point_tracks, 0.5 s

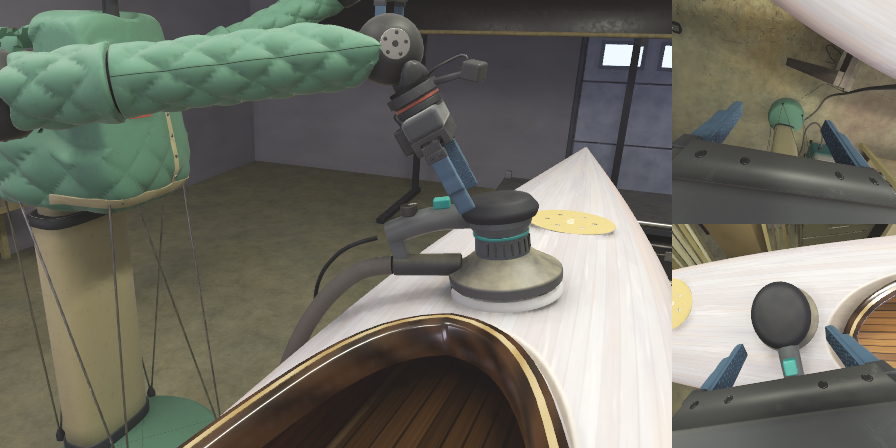R 172 -45 778, 50 85 15, -25 30 -92, 110. L 121 -431 1338, -1 94 33, -41 30 -86, 110. Camera 1461, 1 -94 -33
0: (420.9, 109.7, 0.760)
1: (466.5, 177.8, 0.838)
2: (462.2, 202.6, 0.718)
10: (390.3, -22.5, 1.299)
11: (378.3, 34.9, 1.282)
12: (397.1, 33.8, 1.395)

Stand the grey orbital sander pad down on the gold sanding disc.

0: (434.9, 135.7, 0.766)
1: (478.8, 201.2, 0.843)
2: (476.6, 229.4, 0.723)
10: (390.3, -22.6, 1.299)
11: (378.2, 34.9, 1.282)
12: (397.0, 33.8, 1.394)
